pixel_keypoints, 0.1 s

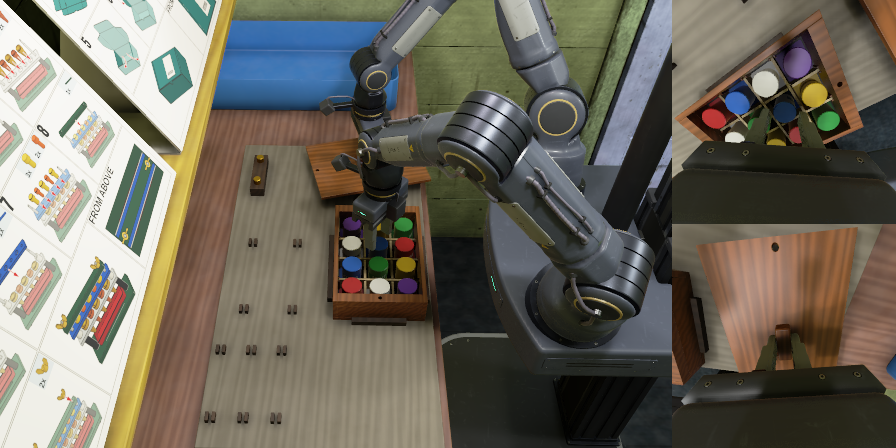R 67 -146 1469, 0 68 73, -23 -71 66, 20. L 81 22 1288, 0 68 73, 62 -57 53, 41. Base. Camera 1050, 0 -68 -73

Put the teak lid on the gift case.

R533323464534397471530389462 L545433457 B500500500
